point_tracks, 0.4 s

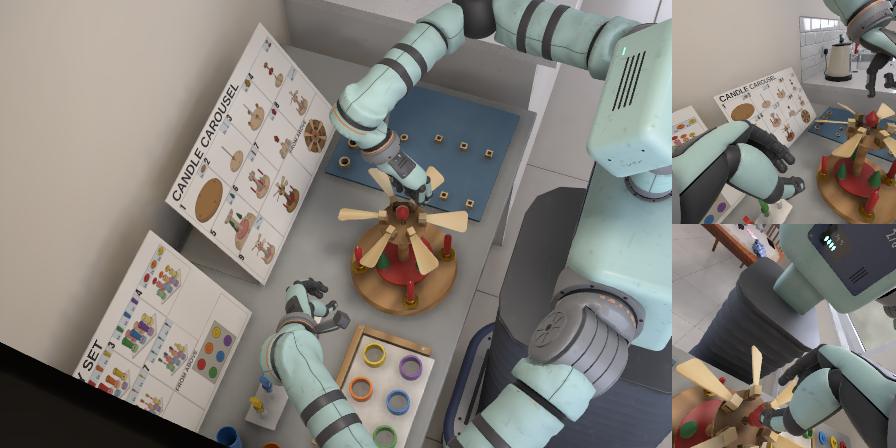R 128 -50 1562, 6 46 88, 77 54 -33, 21, tips 13 16 104, 13 63 106, 5 37 62. L -16 121 1502, 56 2 83, 59 69 -41, 16, tips 13 -25 105, 18 -54 105, 3 -53 105. Base. Camera 2453, -8 -46 -89
0: (410.9, 156.9, 1.456)
1: (400.2, 187.6, 1.569)
2: (419.3, 200.3, 1.555)
3: (0.013, 0.016, 0.104)
4: (0.013, 0.063, 0.106)
5: (0.005, 0.037, 0.062)
10: (280.9, 300.3, 1.402)
11: (331.6, 304.9, 1.494)
12: (318.8, 288.9, 1.509)
13: (0.013, -0.025, 0.105)
14: (0.018, -0.054, 0.105)
15: (0.003, -0.053, 0.105)
base: (0.000, 0.000, 0.000)

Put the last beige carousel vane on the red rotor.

0: (433.4, 131.4, 1.475)
1: (420.0, 162.6, 1.590)
2: (442.9, 177.3, 1.573)
3: (0.013, 0.010, 0.104)
4: (0.013, 0.068, 0.105)
10: (281.4, 299.5, 1.402)
11: (332.1, 304.3, 1.494)
12: (319.1, 288.2, 1.510)
14: (0.018, -0.053, 0.106)
